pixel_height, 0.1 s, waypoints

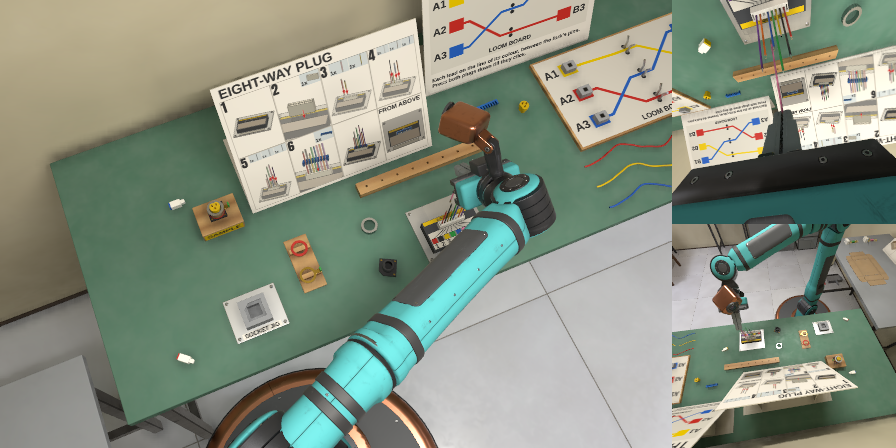R 237 1189 583, -27 73 63, -92 0 -39, 1. Camera 1392, 0 93 37, 100 0 0

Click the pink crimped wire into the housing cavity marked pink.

R467183199499500500499
